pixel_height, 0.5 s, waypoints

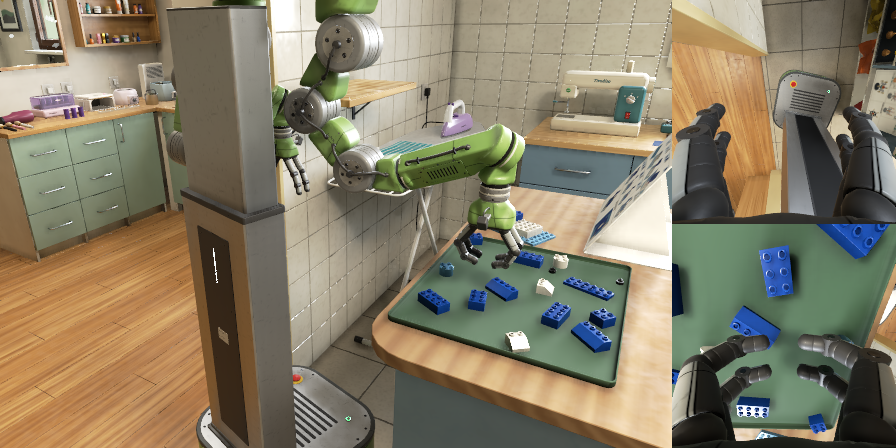R 316 490 968, 0 100 1, -88 0 47, 27, tips 19 -21 130, 18 22 130, -18 22 130, -18 -22 131. L -164 471 1478, 0 100 0, 80 0 -59, 126, tips 18 74 147, 18 -74 147, -18 -74 147, -18 74 147. Base. Camera 549, 0 38 93, 100 1 0

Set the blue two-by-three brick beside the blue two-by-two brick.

R478285046499487500501t500500500i500500500m500500500r500500500 L283184078501501500500 B500500500
